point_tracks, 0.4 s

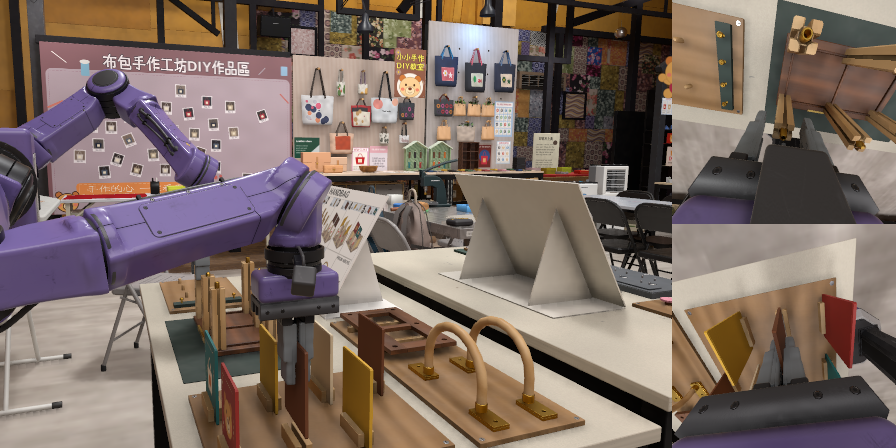R -49 176 673, 0 99 14, -93 5 -36, 7. L -283 97 1168, 0 99 14, 37 13 -92, 50. Base. Camera 363, 0 -99 -14
0: (293.7, 271.8, 0.657)
1: (305.2, 367.7, 0.678)
2: (283.4, 370.8, 0.668)
10: (197.2, 212.6, 1.151)
11: (201.8, 273.2, 1.135)
12: (197.0, 266.3, 1.200)
base: (0.000, 0.000, 0.000)

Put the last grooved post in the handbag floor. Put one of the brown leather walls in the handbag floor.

0: (289.6, 201.0, 0.672)
1: (298.0, 297.2, 0.692)
2: (282.4, 298.7, 0.685)
10: (197.1, 190.8, 1.155)
11: (200.9, 250.7, 1.141)
12: (198.0, 245.2, 1.203)
